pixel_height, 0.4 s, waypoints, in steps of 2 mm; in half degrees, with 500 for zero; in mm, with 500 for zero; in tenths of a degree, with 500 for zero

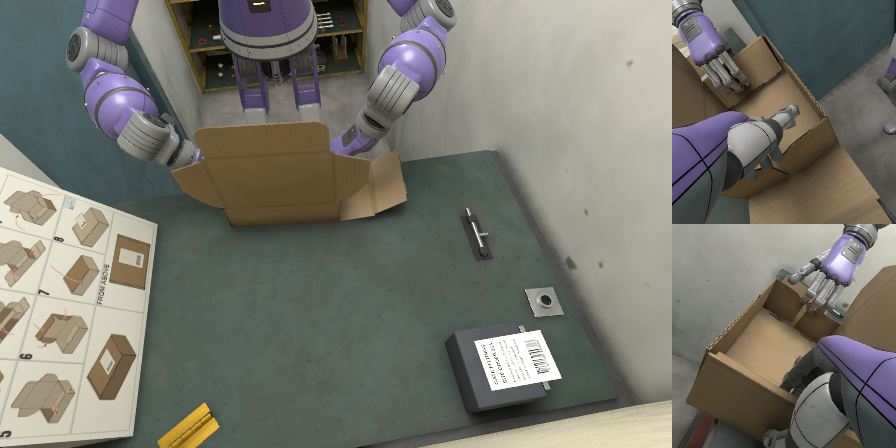R -243 654 499, 8 100 0, 100 -8 -1, 36, tips 16 24 124, 21 75 125, 4 76 125, -13 76 122. L 24 626 526, 21 98 0, 97 -21 9, 0, tips 64 -96 80, 23 -80 105, 5 -84 111, -13 -79 106. Base. Camera 1557, -2 85 53, 100 3 0

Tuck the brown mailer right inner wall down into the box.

R236191450500500501481t500506499i500494499m500495499r500499500 L355173461502499497500t500499499i501498502m499498501r497494503 B500500500
